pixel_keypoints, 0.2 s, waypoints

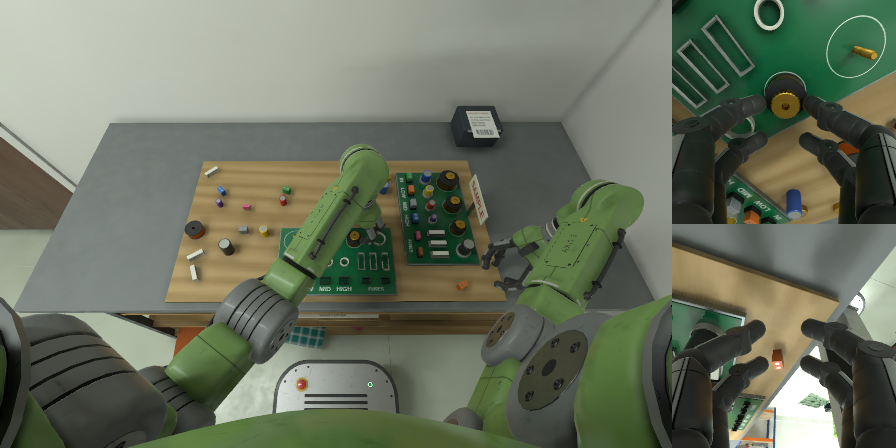R 378 113 708, -32 57 76, 36 81 -46, 29, tips 18 -23 147, 18 22 146, -18 22 146, -18 -23 146. L 58 15 774, 3 45 89, -82 -49 28, 30, tips 19 23 147, 18 -23 147, -18 -22 146, -18 22 146. Base. Head 0 60. Camera 733, 0 -50 -87

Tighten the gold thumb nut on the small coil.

R702531500653555502668587498t500500500i500500500m500500500r500500500 L521471501507504495530507508t500500500i500500500m500499500r500500500 B500500500
